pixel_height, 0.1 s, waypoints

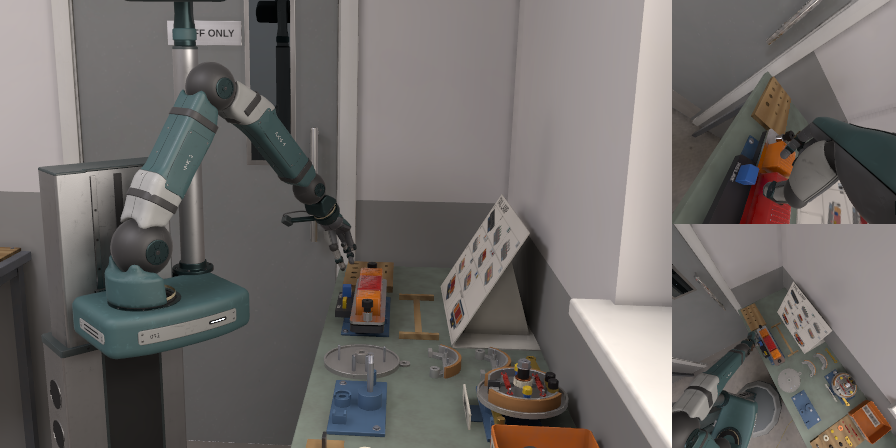R 29 521 1790, 28 95 -12, 39 0 92, 25, tips 15 20 124, 15 76 126, 6 43 74. Base. Camera 627, 0 23 97, 100 -1 0

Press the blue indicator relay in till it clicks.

R343236168500501500501t500499501i500499500m500500500 B500500500
